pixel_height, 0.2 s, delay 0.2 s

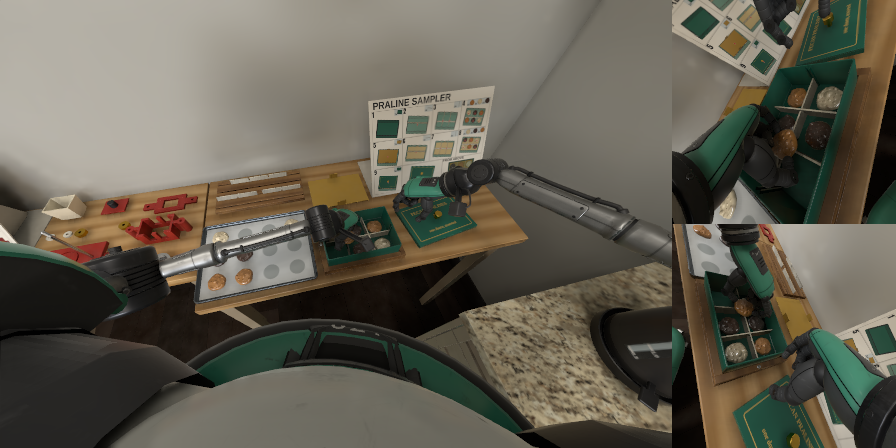R 200 501 375, -1 100 0, -84 -1 54, 31, tips 15 15 125, 15 78 126, 7 43 74, -10 41 66, -22 39 59. L 31 576 340, 0 100 -1, -49 -1 -87, 25, tips 16 -19 107, 16 -74 107, 6 -44 66, -10 -41 59, -22 -41 54. Base. Head 8 56. Camera 609, 0 83 56, 100 0 0

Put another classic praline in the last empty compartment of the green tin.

R407212107500500500501t500500500i500500500m500500499r500500500l500500499 L345238027500500500485t499497499i500503499m500500500r500500500l501500499 B500500500
